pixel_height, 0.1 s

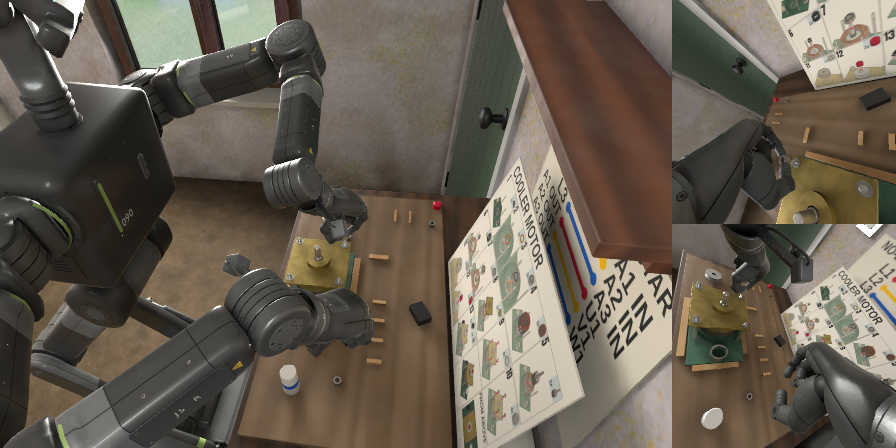R -19 581 339, -1 100 0, 75 1 66, 9, tips 18 30 106, 18 64 108, 6 43 74, -10 40 66, -21 39 60. L -3 622 594, -7 99 10, -80 0 -60, 2, tips 18 -34 106, 18 -58 108, 6 -45 62, -10 -42 56, -22 -42 51. Base. Camera 744, -2 70 71, 100 3 0

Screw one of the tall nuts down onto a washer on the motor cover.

R335339164500500500499i500500500m500500500r500500500l500500500 L343236120500500500498t500493496i501508496m500500500r499499499l500500500
